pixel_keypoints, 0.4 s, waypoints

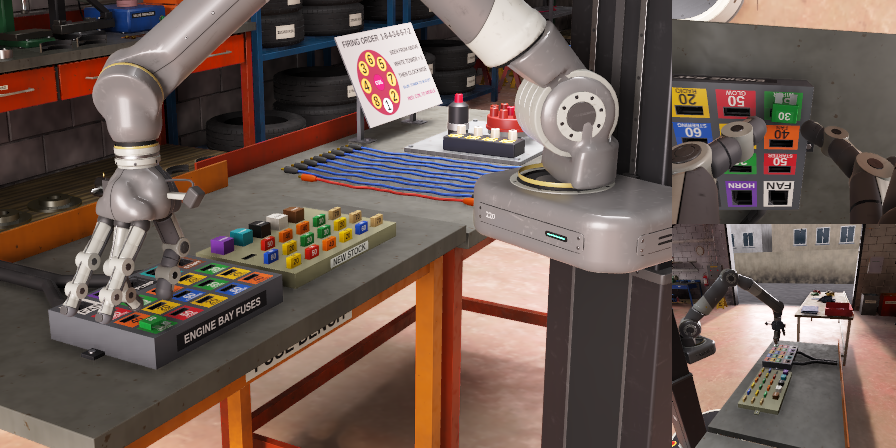R -257 91 1414, 4 97 23, -54 21 -81, 34, tips 0 -30 176, 30 114 165, 0 27 178, -30 116 164. Base. Camera 563, -2 -96 -29

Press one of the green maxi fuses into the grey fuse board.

R310469497328588501299604498t500500500i500509492m500499500r500508493 B500500500
